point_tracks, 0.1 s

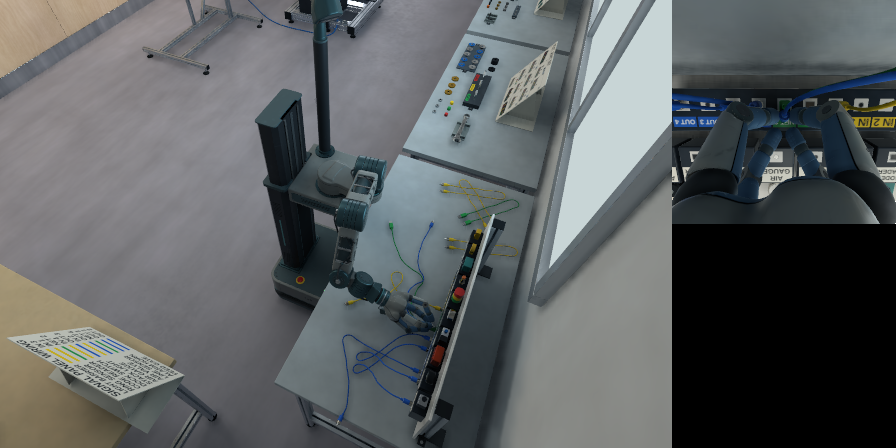R 312 336 1359, 87 49 -4, 47 -86 -22, 18, tips 0 -21 157, 22 0 157, 0 16 155, -17 0 155. Base. Camera 1385, -1 -59 -81
0: (395.6, 304.2, 1.364)
1: (423.7, 326.2, 1.363)
2: (429.5, 317.2, 1.355)
3: (0.000, -0.021, 0.157)
4: (0.022, 0.000, 0.157)
5: (0.000, 0.016, 0.155)
6: (-0.017, 0.000, 0.155)
base: (0.000, 0.000, 0.000)

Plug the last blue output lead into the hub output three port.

0: (395.7, 304.2, 1.364)
1: (423.8, 326.1, 1.363)
2: (429.5, 317.3, 1.355)
3: (0.000, -0.019, 0.156)
4: (0.020, 0.000, 0.157)
5: (0.000, 0.017, 0.155)
6: (-0.018, 0.000, 0.155)
